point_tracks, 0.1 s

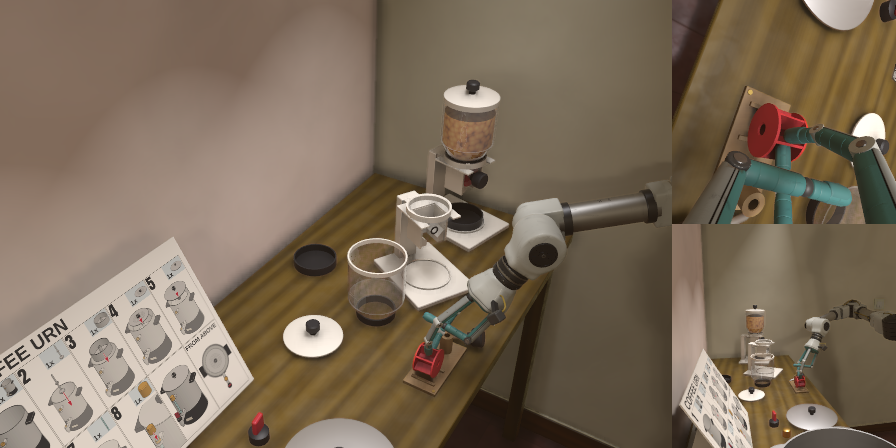R 183 237 1287, -55 70 45, -65 -70 28, 32, tips 0 53 155, 7 3 200, -7 3 200. Base. Camera 986, -1 -83 -56
0: (473.4, 307.9, 1.233)
1: (442.0, 359.4, 1.279)
2: (422.7, 338.6, 1.294)
3: (0.000, 0.053, 0.155)
4: (0.007, 0.003, 0.200)
5: (-0.007, 0.003, 0.200)
base: (0.000, 0.000, 0.000)

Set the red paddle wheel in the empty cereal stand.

0: (475.9, 286.4, 1.206)
1: (443.0, 338.7, 1.255)
2: (425.2, 319.5, 1.268)
4: (0.003, 0.003, 0.198)
5: (-0.002, 0.003, 0.198)
